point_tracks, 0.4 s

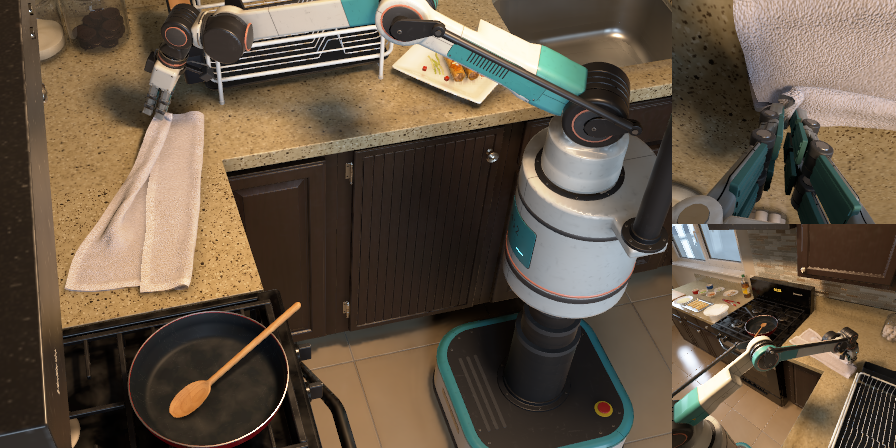R -405 -263 2197, -35 57 74, -22 72 -65, 9. Camera 2446, 1 -67 -74
0: (166.9, 69.5, 2.108)
1: (157.4, 102.0, 2.206)
2: (153.1, 110.2, 2.188)

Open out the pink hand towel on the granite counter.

0: (161.1, 71.7, 2.124)
1: (144.7, 99.7, 2.220)
2: (141.4, 108.4, 2.203)
